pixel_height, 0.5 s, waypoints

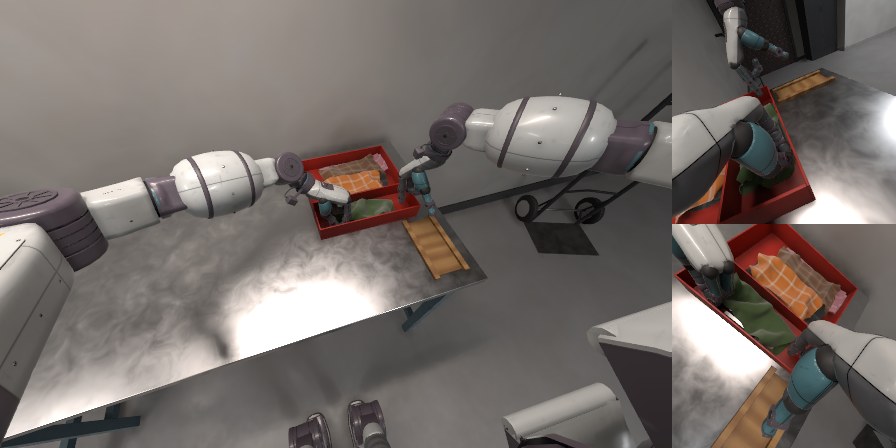R 245 568 481, 18 86 -47, -39 50 77, 83, tips 21 -14 152, 22 126 154, 9 54 93. L 12 635 456, 16 96 -22, -96 11 -25, 0, tips 22 -48 152, 25 -68 154, 9 -56 79. Base. Head -14 54. Camera 673, 0 81 58, 100 0 0

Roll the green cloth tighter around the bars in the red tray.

R414203105500500500499t500500500i500503499m500500500 L339220051498499509500t503472488i505527487m500501500 B500500500 E501500
